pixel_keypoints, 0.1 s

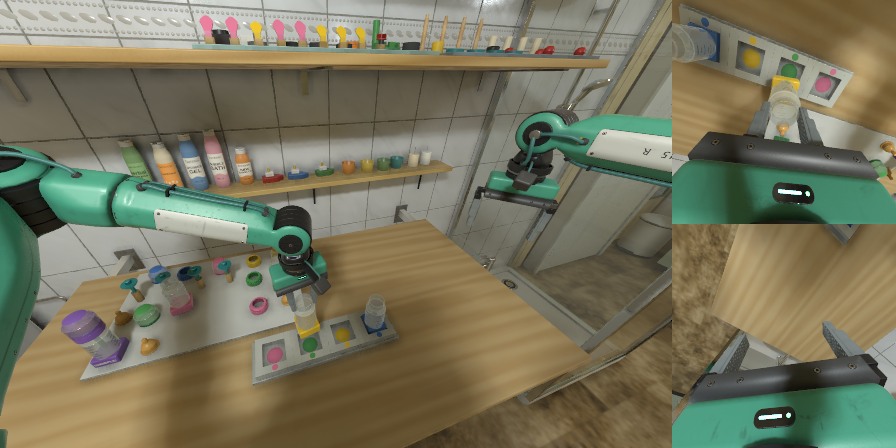R 377 8 517, 0 83 55, -87 -27 41, 110. L -76 181 526, 2 81 58, -90 26 -35, 40. Base. Camera 1460, 0 -83 -55

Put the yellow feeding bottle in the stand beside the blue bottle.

L484561493477620503498609490 B500500500
